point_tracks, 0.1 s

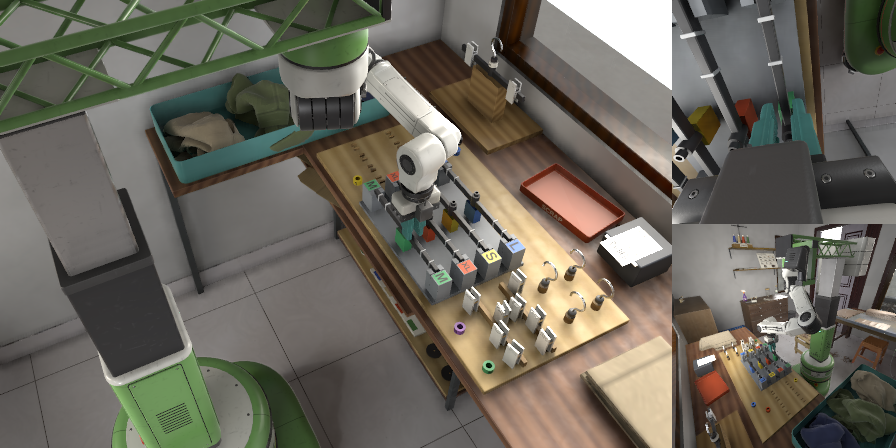R 173 15 1472, 2 67 75, -89 34 -28, 19. Base. Camera 1223, -2 -66 -75
0: (415.3, 192.3, 1.382)
1: (418.9, 226.6, 1.477)
2: (404.2, 232.5, 1.466)
base: (0.000, 0.000, 0.000)

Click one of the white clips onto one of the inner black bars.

0: (427.6, 198.2, 1.354)
1: (430.4, 232.4, 1.449)
2: (415.6, 238.7, 1.438)
